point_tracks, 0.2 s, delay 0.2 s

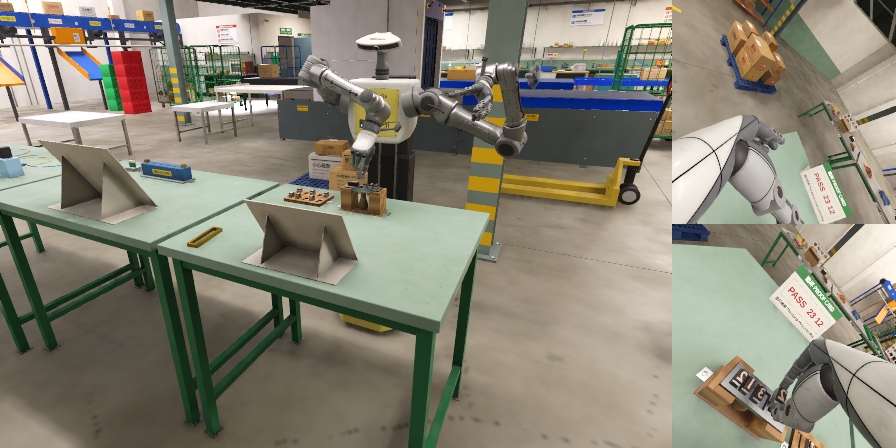R 93 -185 1454, -10 83 55, -47 45 -76, 11, tips 16 32 134, 16 69 135, 7 49 67, -11 47 60. L 431 -410 1347, -88 38 -30, -48 -68 55, 104, tips 9 10 133, 25 -112 135, 6 -113 135, -11 -113 131. Base. Camera 540, -2 -92 -39
0: (365.5, 141.0, 1.388)
1: (362.4, 170.6, 1.466)
2: (358.9, 173.6, 1.442)
3: (0.016, 0.032, 0.134)
4: (0.016, 0.069, 0.135)
5: (0.007, 0.049, 0.067)
6: (-0.011, 0.047, 0.060)
10: (490.2, 91.3, 1.383)
11: (451.3, 92.0, 1.381)
12: (475.4, 110.9, 1.313)
13: (0.009, 0.010, 0.133)
14: (0.025, -0.112, 0.135)
15: (0.006, -0.113, 0.135)
16: (-0.011, -0.113, 0.131)
base: (0.000, 0.000, 0.000)

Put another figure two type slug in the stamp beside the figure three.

0: (365.6, 143.0, 1.389)
1: (362.1, 172.9, 1.463)
2: (359.8, 174.9, 1.448)
3: (0.017, 0.049, 0.129)
4: (0.019, 0.053, 0.130)
5: (0.007, 0.048, 0.068)
10: (490.0, 91.3, 1.383)
11: (451.1, 92.0, 1.381)
12: (475.3, 110.8, 1.313)
